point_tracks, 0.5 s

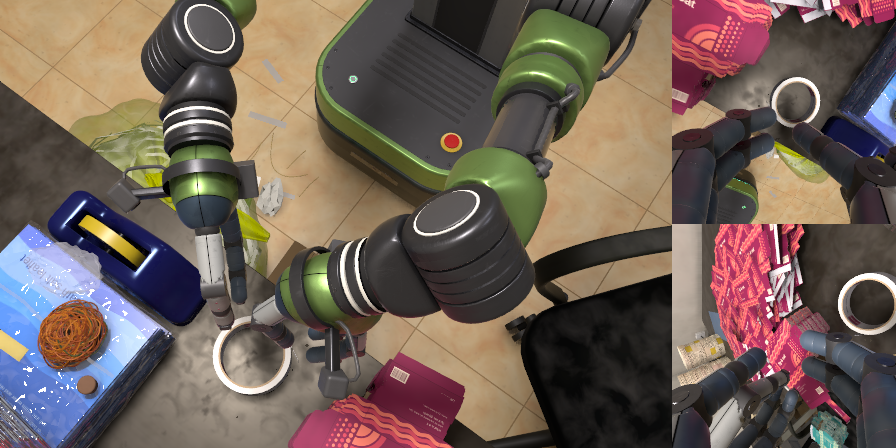R -105 73 635, 9 92 38, -9 -37 92, 26, tips 0 -22 146, 12 21 147, -12 21 147. L -33 111 646, -26 46 85, -96 -18 -19, 13, tips 0 15 146, 12 -14 146, -12 -14 146. Camera 836, 1 -34 -94
0: (202.9, 180.0, 0.589)
1: (222.6, 311.8, 0.614)
2: (225.6, 288.3, 0.656)
3: (0.000, -0.022, 0.146)
4: (0.012, 0.021, 0.147)
5: (-0.012, 0.021, 0.147)
10: (332.5, 291.3, 0.544)
11: (284.5, 335.7, 0.642)
12: (317.4, 340.7, 0.649)
13: (0.000, 0.015, 0.146)
14: (0.012, -0.014, 0.146)
15: (-0.012, -0.014, 0.146)

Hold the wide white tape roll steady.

0: (213.2, 203.5, 0.641)
1: (230.9, 324.1, 0.666)
2: (233.2, 301.4, 0.709)
10: (332.4, 305.8, 0.595)
11: (287.7, 344.9, 0.694)
12: (318.6, 349.6, 0.700)
14: (0.012, -0.014, 0.147)
15: (-0.012, -0.014, 0.147)
